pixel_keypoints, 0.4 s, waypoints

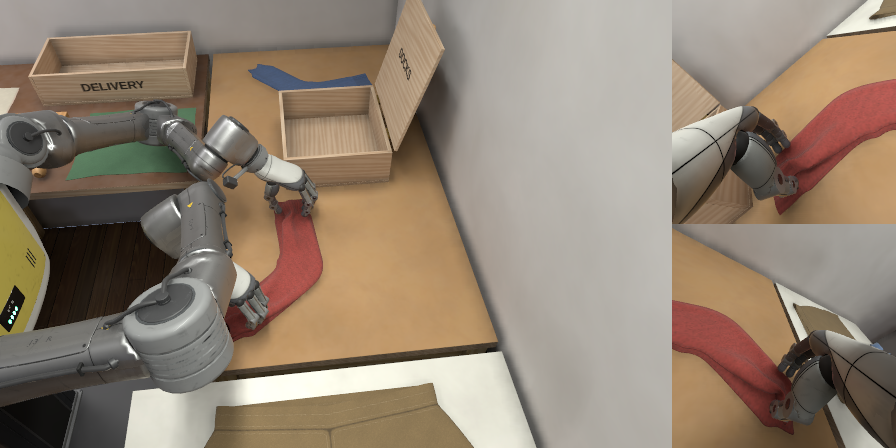R -181 164 990, 2 67 75, 87 35 -34, 45, tips 14 20 134, 25 81 136, 7 81 135, -11 82 131. L -104 -34 1165, 3 65 76, -100 3 2, 44, tips 14 -20 134, 25 -81 136, 7 -81 135, -11 -82 131. Base. Camera 1697, 1 -65 -76

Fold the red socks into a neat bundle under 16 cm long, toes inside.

R399578378390630387429643395t499495500i500504500m500504500r500504500 L438411421429466436459479419t499505500i500495500m500496500r500495500 B500500500
